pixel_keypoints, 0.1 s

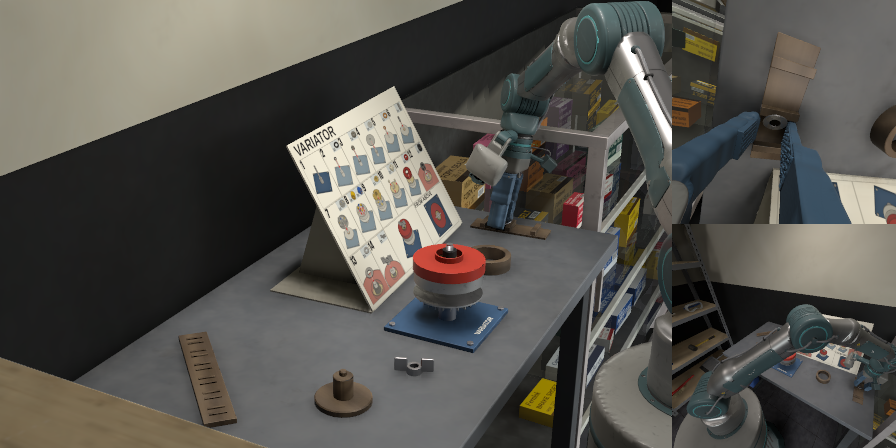R 314 -6 1864, -16 95 27, -45 17 -88, 31. Base. Camera 719, -1 -93 -38

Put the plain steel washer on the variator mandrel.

R672406500663492499655498502 B500500500
